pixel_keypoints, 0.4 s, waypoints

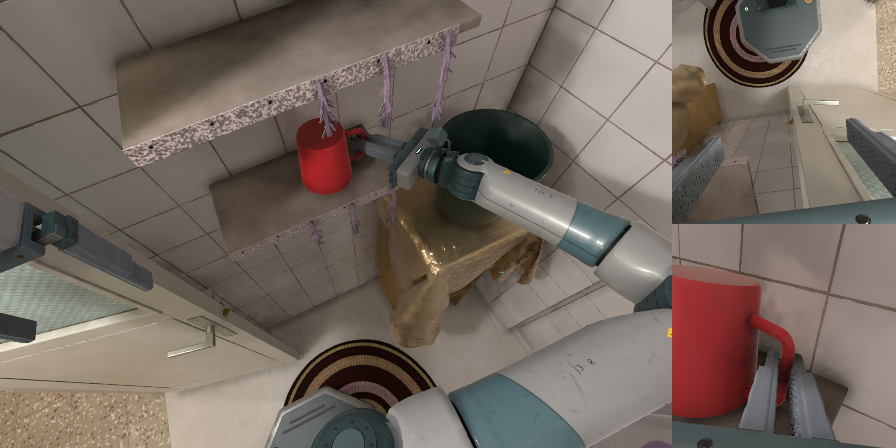R 52 -191 693, -77 -40 50, 60 -72 34, 11. L -295 93 356, 10 50 86, -91 40 -12, 128. Camera 824, -10 -50 -86

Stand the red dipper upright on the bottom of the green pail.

R572393470520376467526366466 L147557506199658510321568505
